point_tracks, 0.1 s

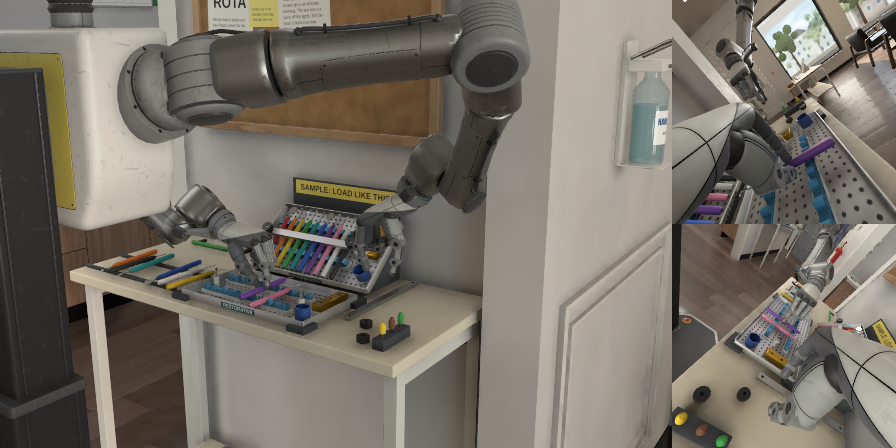R 79 78 1409, 1 97 25, -80 -14 58, 22, tips 14 25 134, 17 78 135, 7 47 80, -11 44 71. L -149 121 1554, 36 93 -2, -74 30 60, 0, tips 17 -39 134, 18 -62 136, 7 -48 68, -11 -46 60. Camera 545, -1 -97 -25
0: (377.7, 201.9, 1.379)
1: (387.0, 267.1, 1.397)
2: (368.1, 263.3, 1.421)
3: (0.014, 0.025, 0.134)
4: (0.017, 0.078, 0.135)
5: (0.007, 0.047, 0.080)
6: (-0.011, 0.044, 0.071)
10: (240.6, 227.6, 1.557)
11: (258.6, 283.6, 1.560)
12: (265.2, 281.1, 1.548)
13: (0.017, -0.039, 0.134)
14: (0.018, -0.062, 0.136)
15: (0.007, -0.048, 0.068)
16: (-0.011, -0.046, 0.060)

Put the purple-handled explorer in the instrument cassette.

0: (377.6, 201.9, 1.379)
1: (386.9, 267.1, 1.397)
2: (368.1, 263.3, 1.421)
3: (0.015, 0.024, 0.134)
4: (0.017, 0.077, 0.135)
5: (0.007, 0.047, 0.079)
6: (-0.011, 0.043, 0.070)
10: (240.7, 229.4, 1.558)
11: (258.7, 285.4, 1.561)
12: (265.4, 282.8, 1.550)
13: (0.019, -0.051, 0.130)
14: (0.019, -0.052, 0.132)
15: (0.007, -0.048, 0.069)
16: (-0.011, -0.047, 0.060)
